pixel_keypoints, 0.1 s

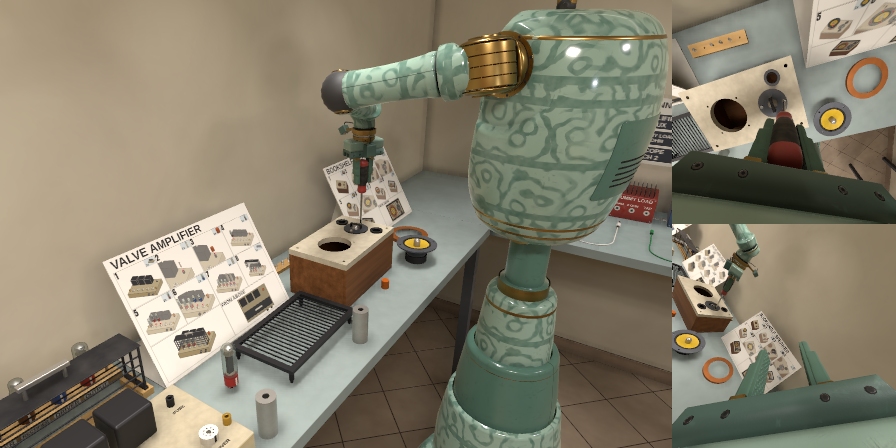R 531 -414 1606, -99 14 6, -13 -97 21, 42. L 78 -134 1423, -1 91 40, 88 -18 44, 29. Base. Camera 735, 0 -92 -40

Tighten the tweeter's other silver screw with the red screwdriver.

R692306500 L527372501528432494521431508
